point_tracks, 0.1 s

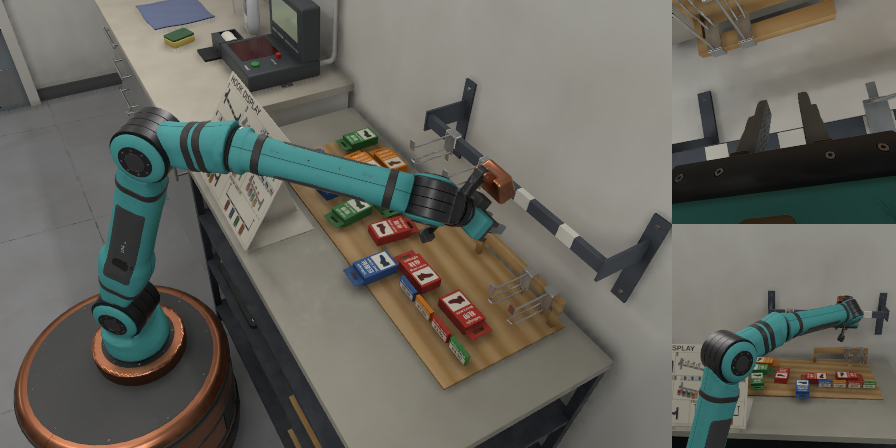R 323 -4 1159, 69 18 70, -47 -63 62, 32. Base. Camera 1031, 3 -73 -69
0: (460.2, 210.0, 1.075)
1: (499.7, 229.2, 1.143)
2: (483.6, 213.4, 1.175)
base: (0.000, 0.000, 0.000)

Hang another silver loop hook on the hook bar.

0: (469.4, 245.3, 1.104)
1: (506.8, 262.7, 1.172)
2: (490.7, 246.7, 1.205)
